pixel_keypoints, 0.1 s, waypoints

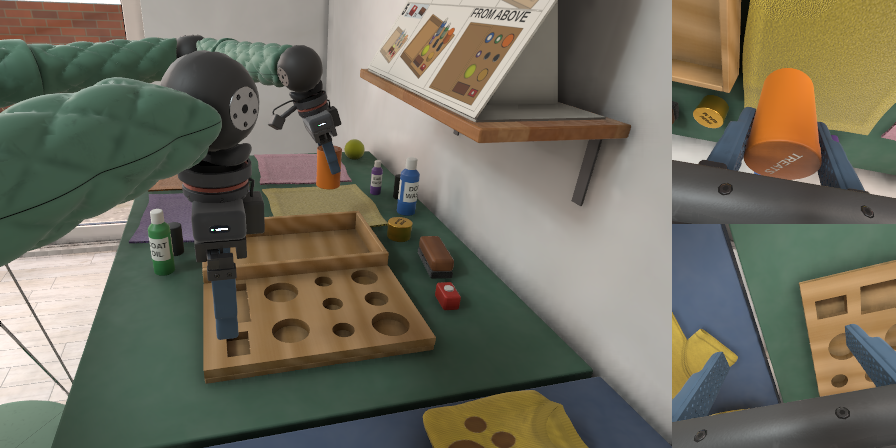R -123 76 514, -4 90 44, -25 -44 86, 110. L -10 -133 1012, 29 82 50, -25 -44 86, 53. Base. Camera 460, 4 -90 -44

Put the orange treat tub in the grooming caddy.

R381452500 L487349414501422419509439421 B500501500
